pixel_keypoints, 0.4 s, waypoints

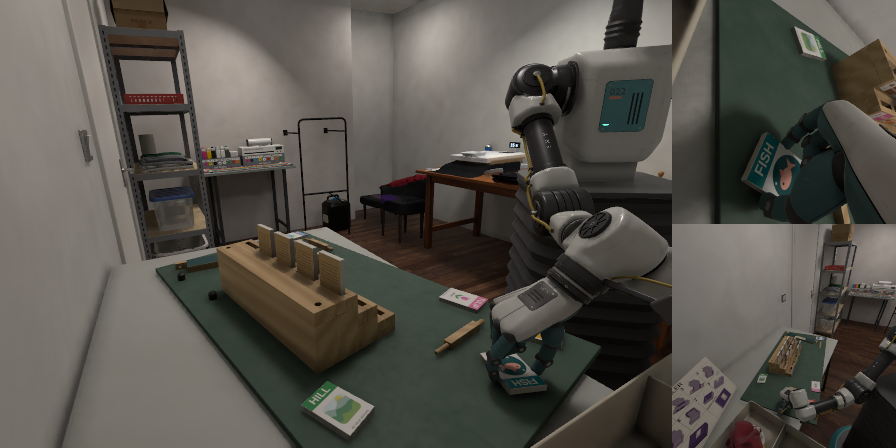R 260 212 506, 1 91 42, -99 6 -10, 33, tips 14 13 124, 15 78 125, 6 44 64, -10 41 57, -21 40 52. Base. Camera 387, -4 -96 -29

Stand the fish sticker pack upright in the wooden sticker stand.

R665563565663673525638672535t501516498i501486498m500501499r500501499l500501499 B500500500
